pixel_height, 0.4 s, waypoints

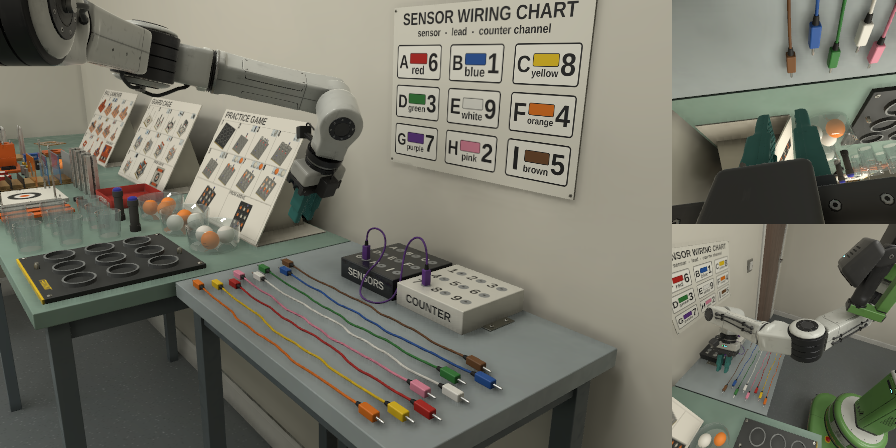R -68 303 1113, -33 86 38, -75 0 -66, 21. Base. Camera 418, 0 28 96, 100 0 0

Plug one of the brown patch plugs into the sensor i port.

R292243050541507534500
